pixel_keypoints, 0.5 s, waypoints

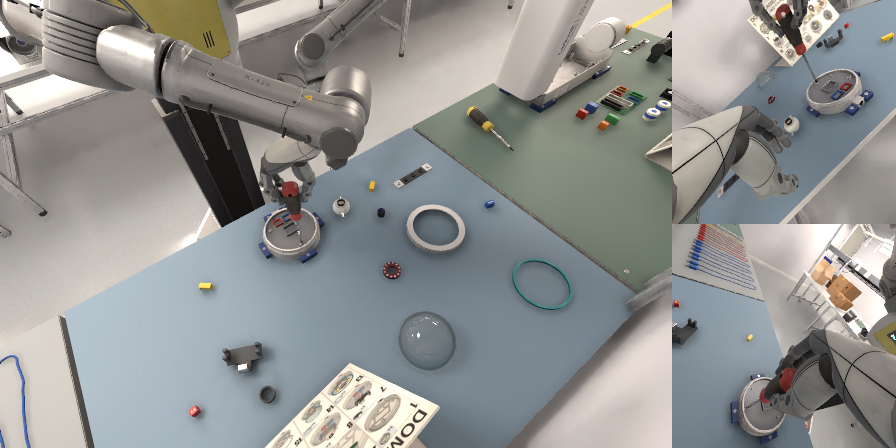R -88 -54 666, 4 60 80, -100 -4 8, 26, tips 15 28 134, 25 69 135, 7 71 135, -11 65 132. L -22 -188 893, 4 59 81, -40 -73 55, 42, tips 14 -22 134, 26 -80 135, 7 -80 135, -11 -44 71. Base. Camera 705, -4 -59 -81

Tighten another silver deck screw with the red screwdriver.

R442389502455467493451450514t494518495i498489497m500494498r500501500 L488335499486384497494402502t500500500i500500500m500500500r500500500 B500500500
